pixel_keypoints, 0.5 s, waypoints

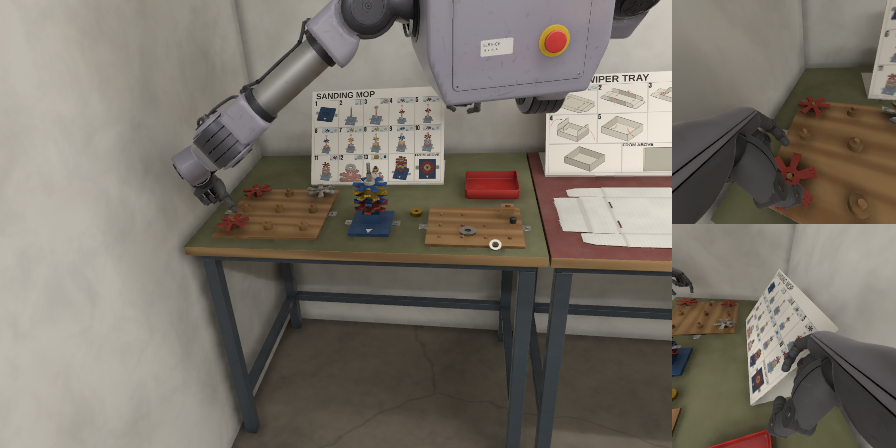R 368 -324 1587, -16 97 17, -70 -23 68, 20, tips 16 22 109, 23 71 110, 5 43 74, -11 40 66, -27 38 60. L -295 -55 1497, 47 69 55, 45 35 -82, 37, tips 15 -11 124, 24 -82 126, 5 -43 74, -11 -40 66, -27 -38 60. Base. Camera 1494, -10 -88 -47

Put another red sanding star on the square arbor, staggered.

R632272500629335500618333500t500500500i500500500m500500500r500500500l500500500 L365427503394480503389470503t500501500i500499500m500500499r500500500l500500500 B500500500
